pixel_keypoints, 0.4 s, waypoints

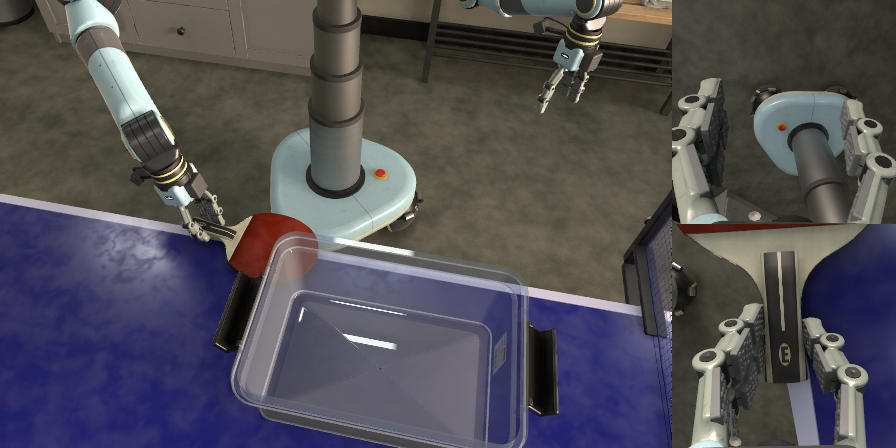R -246 9 1089, 27 66 70, -33 75 -58, 28. L 469 -261 1213, -7 68 73, -81 39 -44, 80. Camera 885, 1 -61 -79

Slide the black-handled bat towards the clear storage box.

R413462480440518477437531491 L748249445710337399728338430
